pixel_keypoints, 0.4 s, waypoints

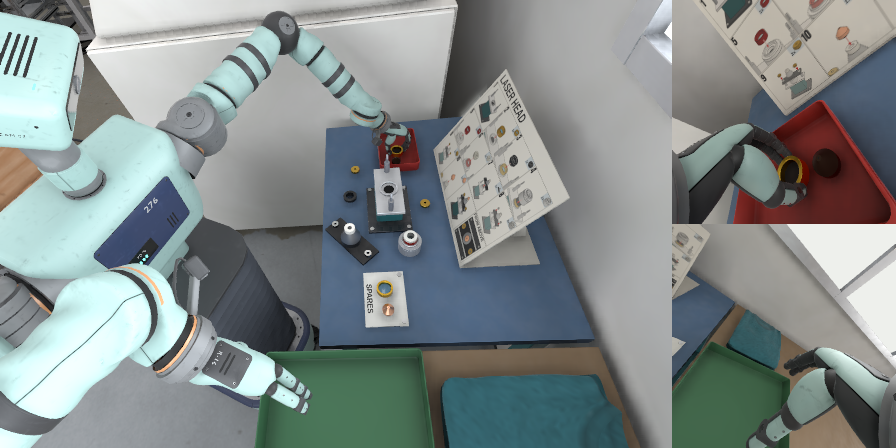R -83 195 427, 11 57 82, 91 28 -32, 81, tips 13 -10 103, 18 89 104, 3 90 105. L 196 -237 1093, 11 56 82, -94 33 -10, 34, tips 13 -15 104, 18 -60 105, 3 -62 105. Base. Camera 801, -11 -57 -82

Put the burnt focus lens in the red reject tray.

R399696500 L562342501551393499569383501t500502500i500497500m500497500 B500500500
